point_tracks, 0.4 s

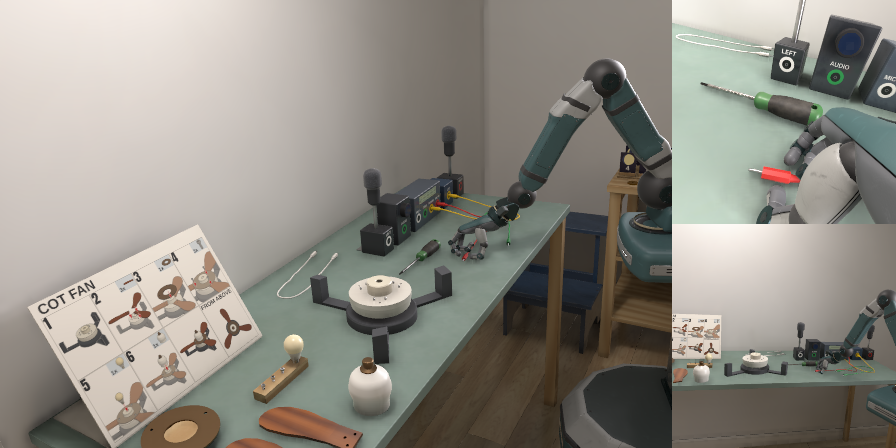R 365 99 1699, -23 97 -3, -77 -17 62, 16, tips 17 26 107, 17 69 108, 6 44 74. Base. Camera 746, -10 -93 -37
0: (473.7, 216.9, 1.702)
1: (469.9, 259.5, 1.688)
2: (458.4, 256.9, 1.710)
3: (0.017, 0.026, 0.107)
4: (0.017, 0.069, 0.108)
5: (0.006, 0.044, 0.074)
base: (0.000, 0.000, 0.000)

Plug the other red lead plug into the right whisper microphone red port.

0: (473.8, 217.0, 1.703)
1: (468.6, 259.3, 1.691)
2: (459.6, 257.2, 1.708)
3: (0.017, 0.031, 0.107)
4: (0.017, 0.064, 0.108)
